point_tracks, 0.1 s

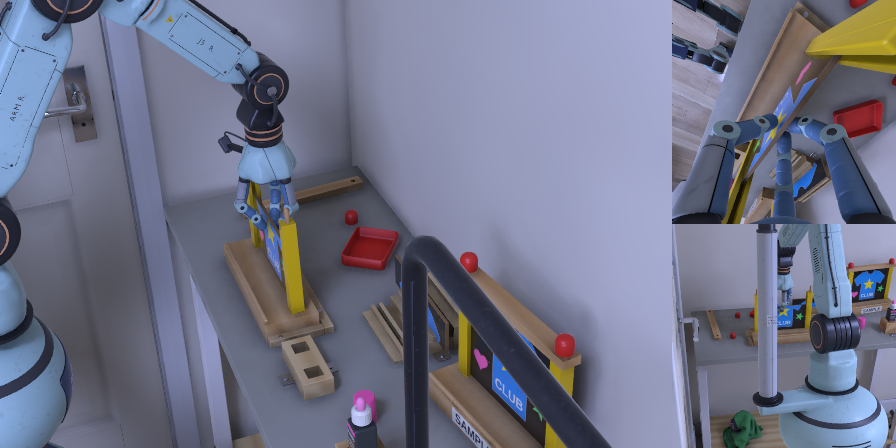R -106 -7 1844, 5 85 53, 93 -23 28, 11, tips 0 -17 146, 8 7 146, -11 7 145. Base. Camera 1100, -5 -85 -53
0: (264.9, 154.7, 1.781)
1: (261.8, 221.0, 1.840)
2: (279.5, 216.8, 1.848)
3: (0.000, -0.017, 0.146)
4: (0.008, 0.007, 0.146)
5: (-0.011, 0.007, 0.145)
base: (0.000, 0.000, 0.000)

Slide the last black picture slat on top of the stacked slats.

0: (264.6, 151.7, 1.778)
1: (260.8, 218.3, 1.837)
2: (280.0, 213.7, 1.846)
3: (0.000, -0.020, 0.146)
4: (0.015, 0.010, 0.146)
5: (-0.016, 0.009, 0.145)
